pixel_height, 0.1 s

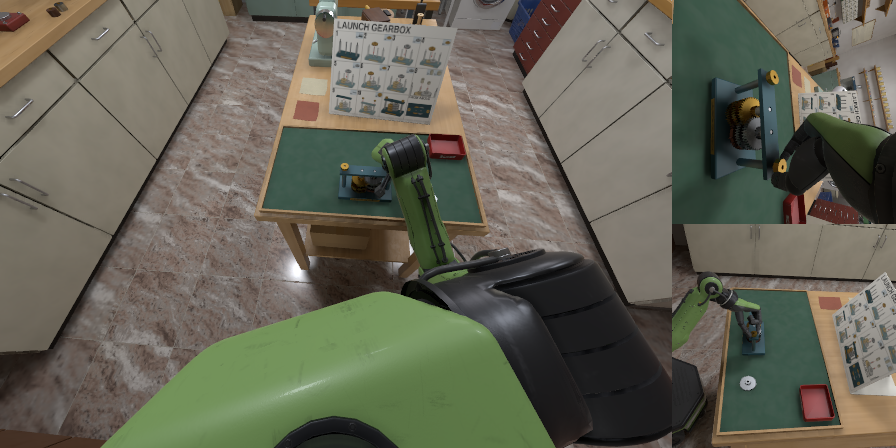R 166 511 440, 52 82 24, -54 10 83, 9, tips 16 29 124, 15 64 125, 7 44 65, -10 41 58. Base. Camera 639, 0 89 45, 100 0 0

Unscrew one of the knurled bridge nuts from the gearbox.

R392167129499527519503t499497500i500502500m500500501r500500501
